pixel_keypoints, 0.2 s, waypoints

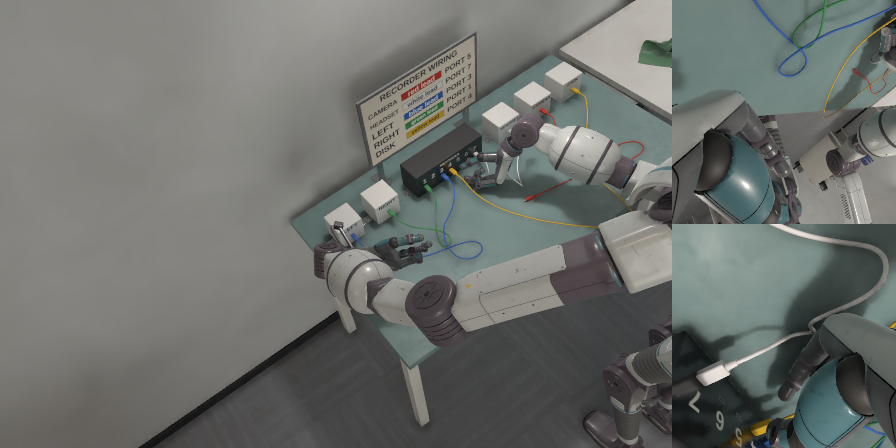R 419 -164 1945, -84 9 54, 36 84 41, 11, tips 21 36 153, 23 80 155, 8 54 93. L 227 50 1619, 82 -37 -45, -58 -44 -69, 11, tips 21 -36 153, 23 -80 155, 9 -54 93. Base. Camera 1560, -19 -59 -79

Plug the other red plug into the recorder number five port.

R673410491635414493637422491t500500500i500500500m500500500 L546549500582524501586529498t500499500m500500500 B500500500
